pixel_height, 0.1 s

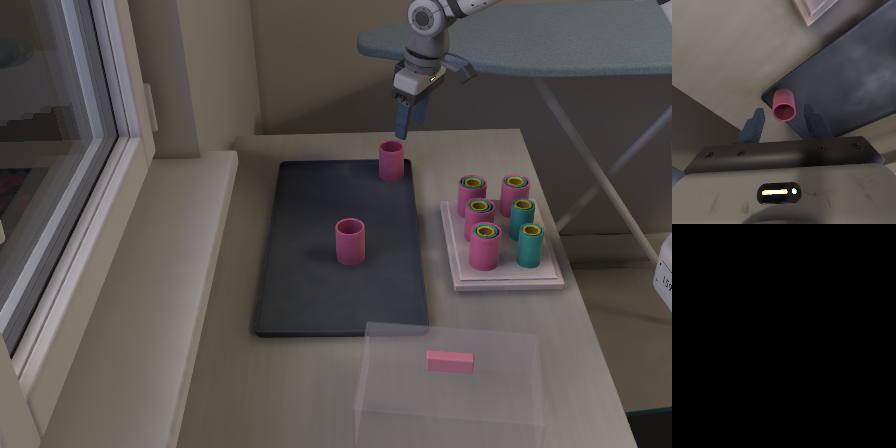R 111 696 1312, -15 98 10, -55 0 -83, 56. Camera 821, -2 57 82, 100 4 0

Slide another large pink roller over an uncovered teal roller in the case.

R393125109501501501500
